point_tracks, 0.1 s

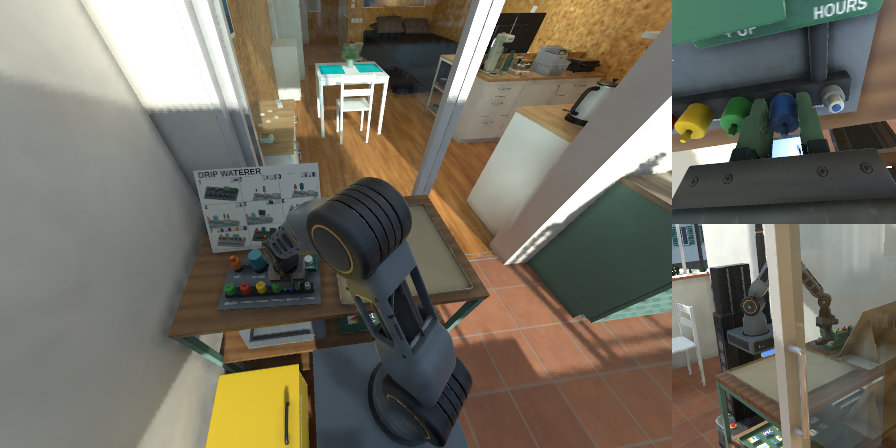R -139 184 699, -1 68 73, 100 -5 5, 27. Base. Head -7 47. Camera 693, 0 -68 -73
0: (284.2, 260.5, 0.611)
1: (282.8, 282.5, 0.698)
2: (297.9, 281.6, 0.700)
base: (0.000, 0.000, 0.000)
head: (-0.123, 0.819)

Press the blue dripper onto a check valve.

0: (284.1, 260.6, 0.611)
1: (287.1, 282.2, 0.699)
2: (293.5, 281.8, 0.700)
